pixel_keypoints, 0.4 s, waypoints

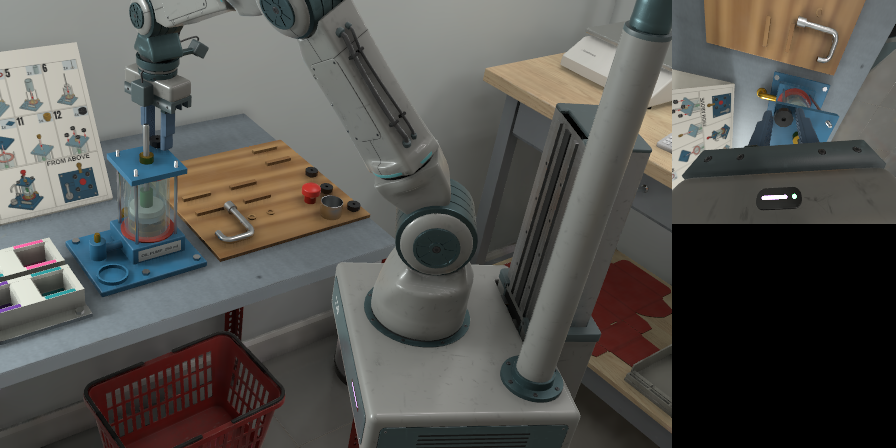R -306 -148 1436, -12 83 55, 80 40 -44, 32. Base. Camera 1750, 12 -83 -55

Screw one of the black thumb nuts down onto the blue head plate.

R322274500307372485337370513 B500500500
